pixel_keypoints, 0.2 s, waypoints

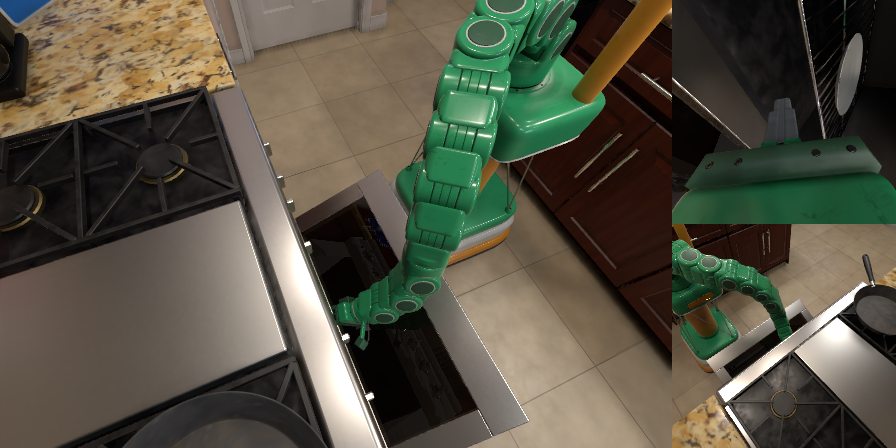R -36 292 966, -75 41 51, -64 -28 -71, 0. Camera 1419, 0 -48 -88

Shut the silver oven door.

R538621505507638507504637508
